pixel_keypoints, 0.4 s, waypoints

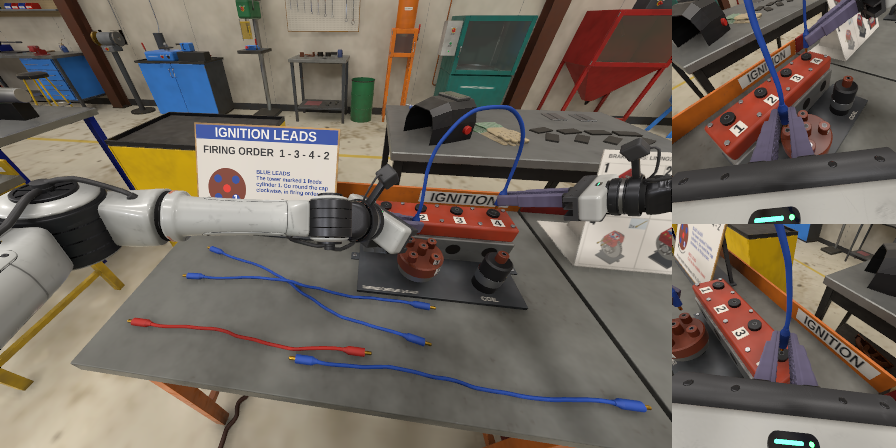R 407 -61 567, -53 -7 84, 79 -40 47, 15. L 169 1 522, 69 3 72, 61 51 -60, 14. Base. Camera 506, 0 -76 -65

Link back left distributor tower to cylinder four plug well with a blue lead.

R735467512665468515669463503 L545504516578509523570502506
